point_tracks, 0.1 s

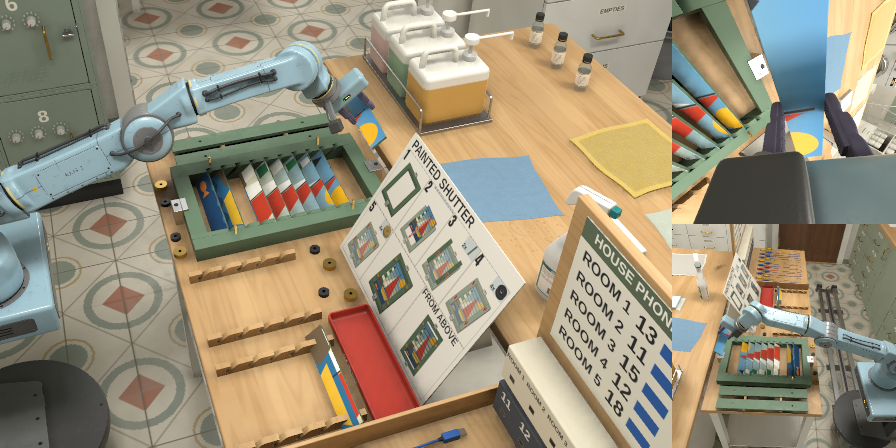R 38 -231 1666, 59 44 68, 75 -61 -26, 39. Base. Camera 1968, 2 -74 -67
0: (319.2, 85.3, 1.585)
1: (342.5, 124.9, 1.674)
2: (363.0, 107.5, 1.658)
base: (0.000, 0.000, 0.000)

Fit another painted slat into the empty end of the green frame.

0: (319.0, 93.3, 1.598)
1: (343.7, 130.7, 1.686)
2: (360.7, 116.4, 1.673)
